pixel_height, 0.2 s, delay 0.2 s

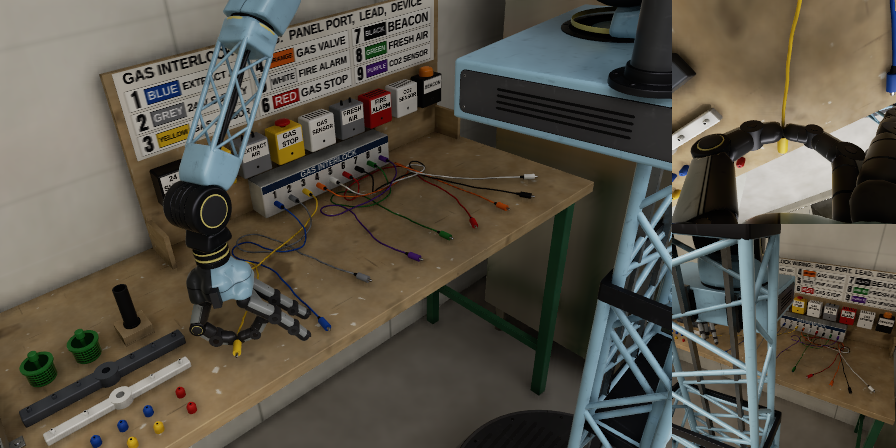R -241 713 768, 7 100 -7, 99 -7 8, 0, tips 0 -14 158, 30 126 156, 0 9 160, -30 124 157. Base. Camera 757, -5 53 85, 100 9 0

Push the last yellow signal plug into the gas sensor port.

R238312095500521499500t500503498i500501500m500495497r500500500 B500500500
